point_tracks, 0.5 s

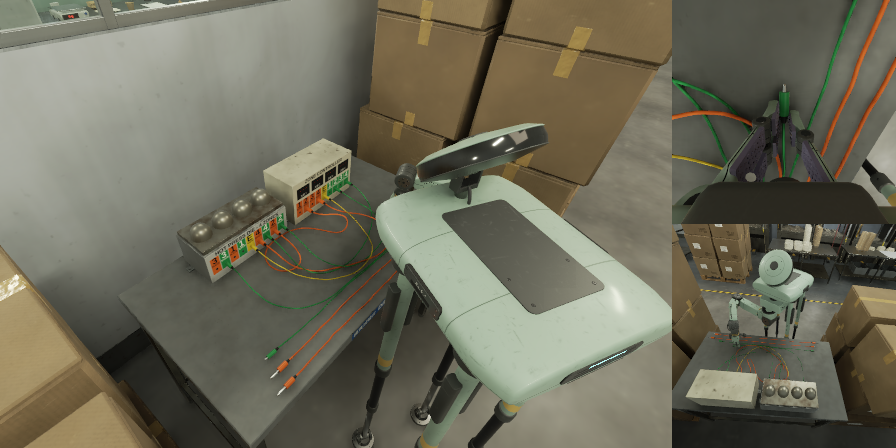R 245 5 1397, 2 68 73, 90 31 -31, 11. Base. Camera 952, 3 -75 -67
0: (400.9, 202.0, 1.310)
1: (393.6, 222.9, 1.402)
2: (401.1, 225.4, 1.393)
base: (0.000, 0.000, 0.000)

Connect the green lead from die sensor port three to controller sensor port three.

0: (396.5, 184.4, 1.288)
1: (389.7, 207.4, 1.378)
2: (394.9, 208.1, 1.375)
